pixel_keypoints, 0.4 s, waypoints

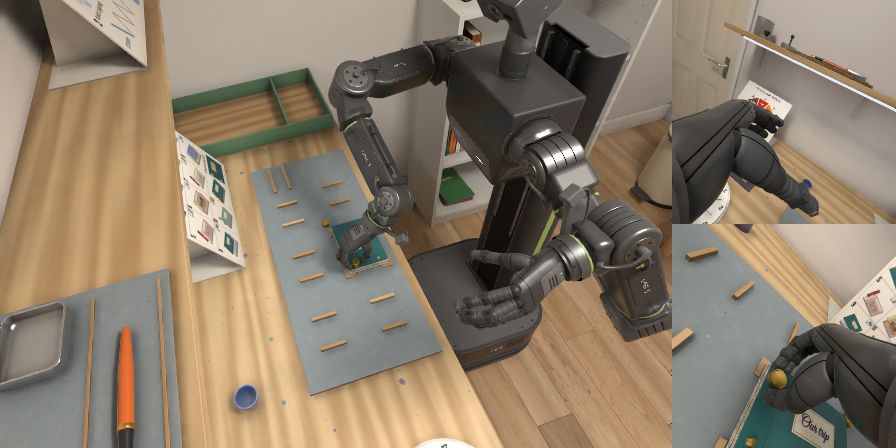R 50 91 1099, 7 63 77, -97 24 -11, 27, tips 13 20 105, 20 59 105, 6 59 106, -8 35 55, -18 32 50. L 185 78 619, -82 6 57, 39 -67 63, 81, tips 13 10 103, 18 -89 104, 3 -90 105, -11 -90 102, -24 -88 86. Base. Camera 946, -7 -64 -76

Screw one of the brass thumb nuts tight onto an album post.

R517507501522540512515566488t500500500i500500500m500501500r500499501l500500500 L728583500t500500500r500500500 B500500500
